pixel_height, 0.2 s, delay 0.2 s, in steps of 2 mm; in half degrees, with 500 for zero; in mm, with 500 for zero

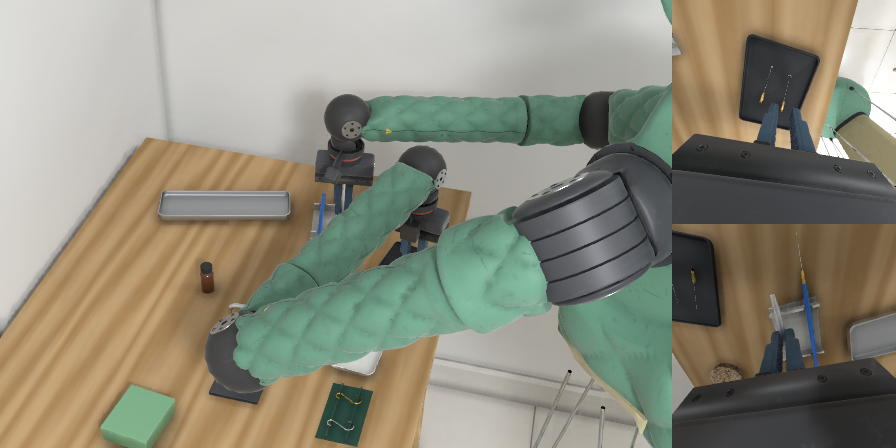R 46 1184 1517, -2 100 -1, -100 -1 8, 7. L 180 1207 1393, 0 100 0, 91 0 -41, 18. Camera 2053, 2 63 78, 100 -3 0

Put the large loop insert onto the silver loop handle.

R332175481461518516493 L412258423
